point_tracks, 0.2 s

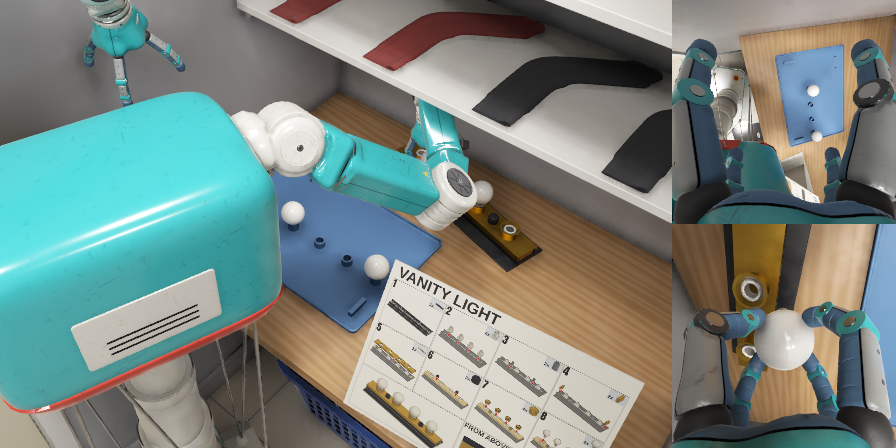R 215 -143 1546, 12 60 79, -99 6 11, 45, tips 0 -29 123, 29 0 123, 0 29 123, -30 0 122. L -324 -258 1110, -2 36 93, 4 -93 36, 126, tips 0 73 123, 73 0 123, 0 -73 123, -73 0 123. Base. Camera 1157, 2 -68 -73
0: (430.0, 120.7, 1.452)
1: (445.5, 158.2, 1.543)
2: (416.1, 160.2, 1.550)
3: (0.000, -0.029, 0.123)
4: (0.029, 0.000, 0.123)
5: (0.000, 0.029, 0.123)
6: (-0.030, 0.000, 0.122)
10: (112.5, 14.7, 0.997)
11: (140.0, 24.6, 1.136)
12: (126.6, 101.9, 1.083)
13: (0.000, 0.073, 0.123)
14: (0.073, 0.000, 0.123)
15: (0.000, -0.073, 0.123)
16: (-0.073, 0.000, 0.123)
base: (0.000, 0.000, 0.000)

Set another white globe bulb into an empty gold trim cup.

0: (443.2, 117.2, 1.461)
1: (452.4, 157.8, 1.550)
2: (429.6, 156.2, 1.558)
3: (0.000, -0.018, 0.118)
4: (0.013, 0.000, 0.117)
5: (0.000, 0.012, 0.117)
6: (-0.015, 0.000, 0.117)
10: (112.4, 14.5, 0.998)
11: (140.0, 24.6, 1.136)
12: (126.6, 101.8, 1.084)
